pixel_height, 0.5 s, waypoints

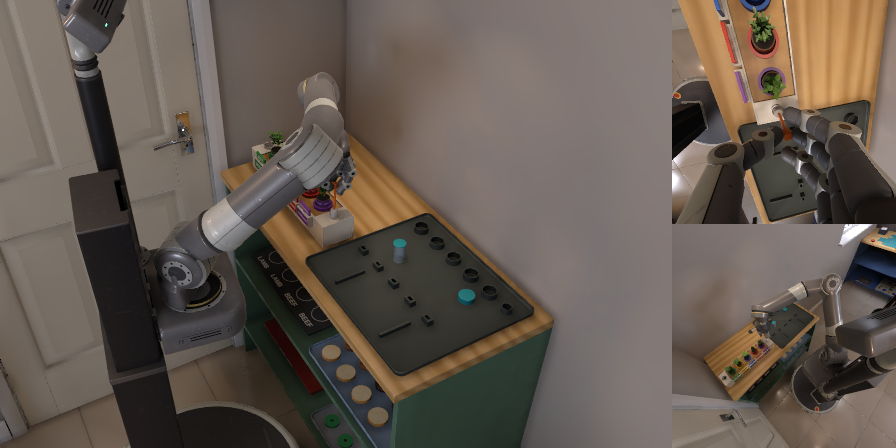R -6 1117 1572, 13 99 5, 94 -14 30, 8, tips 0 -13 176, 30 7 177, 0 19 178, -30 7 177. Base. Camera 1309, 0 62 78, 100 0 0

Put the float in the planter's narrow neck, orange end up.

R332187175498500503492t500506498i500500500m500490496r500500500 B500500500
